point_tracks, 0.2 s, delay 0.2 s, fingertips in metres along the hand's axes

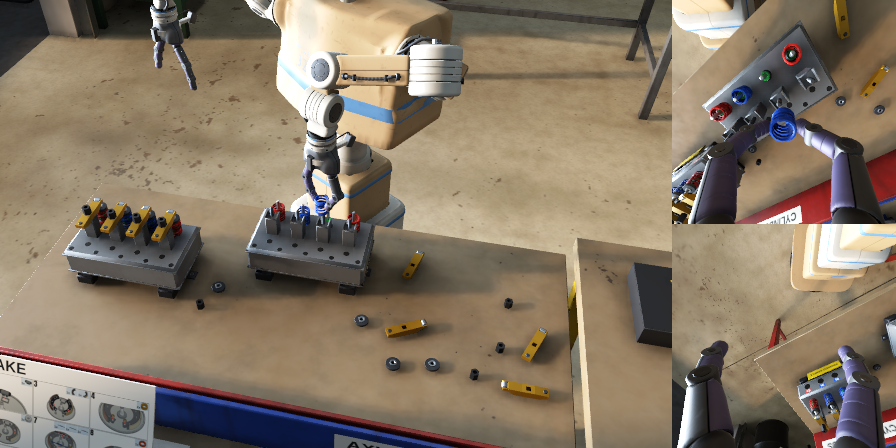R -404 -379 1637, -1 73 68, 71 48 -51, 126, tips 0 -74 146, 0 74 147. L -30 -51 1398, -1 73 68, 69 50 -53, 25, tips 0 20 146, 0 -22 146. Base. Camera 1142, 1 -73 -68
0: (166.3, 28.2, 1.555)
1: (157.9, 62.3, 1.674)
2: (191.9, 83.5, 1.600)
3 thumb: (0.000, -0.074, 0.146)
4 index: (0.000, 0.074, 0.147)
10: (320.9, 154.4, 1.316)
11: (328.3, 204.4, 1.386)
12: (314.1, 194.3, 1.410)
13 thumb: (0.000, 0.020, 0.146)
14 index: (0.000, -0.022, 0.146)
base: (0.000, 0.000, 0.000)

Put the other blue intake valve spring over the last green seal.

0: (166.2, 28.2, 1.555)
1: (157.8, 62.4, 1.674)
2: (191.8, 83.6, 1.600)
10: (326.2, 148.2, 1.371)
11: (331.3, 194.7, 1.446)
12: (321.5, 188.7, 1.461)
13 thumb: (0.000, 0.006, 0.140)
14 index: (0.000, 0.000, 0.137)
